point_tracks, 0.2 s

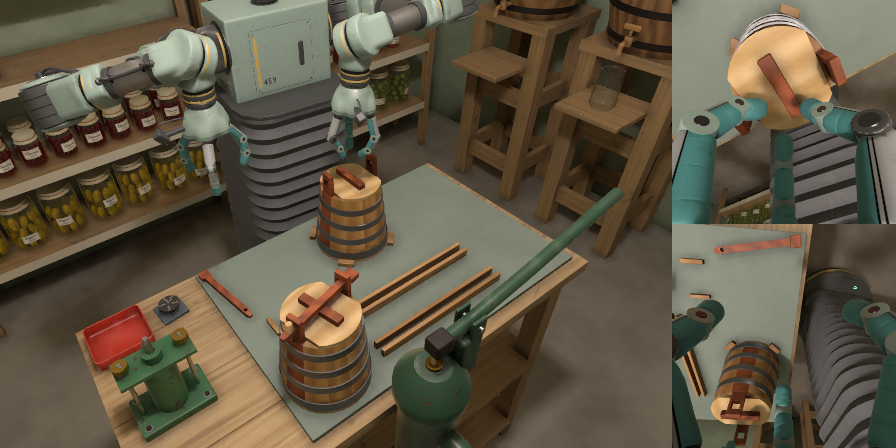R -241 -108 1015, 4 76 65, -17 -63 75, 109, tips 0 -63 147, 54 31 147, -55 31 147. L 33 -164 1095, -3 79 62, -80 35 -48, 33, tips 0 24 147, 21 -12 147, -21 -12 146. Base. Camera 856, -4 -76 -65
0: (203.4, 116.4, 0.938)
1: (215.6, 188.2, 0.967)
2: (216.1, 152.7, 1.064)
3: (0.000, -0.063, 0.147)
4: (0.054, 0.031, 0.147)
5: (-0.055, 0.031, 0.147)
10: (352.8, 96.1, 1.021)
11: (340.4, 151.3, 1.082)
12: (359.6, 144.6, 1.108)
13: (0.000, 0.024, 0.147)
14: (0.021, -0.012, 0.147)
15: (-0.021, -0.012, 0.146)
base: (0.000, 0.000, 0.000)

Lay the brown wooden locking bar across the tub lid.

0: (202.6, 116.7, 0.938)
1: (214.9, 188.6, 0.966)
2: (215.5, 152.9, 1.064)
10: (352.1, 96.3, 1.021)
11: (339.7, 151.5, 1.082)
12: (359.0, 144.7, 1.108)
base: (-0.001, -0.024, 0.023)
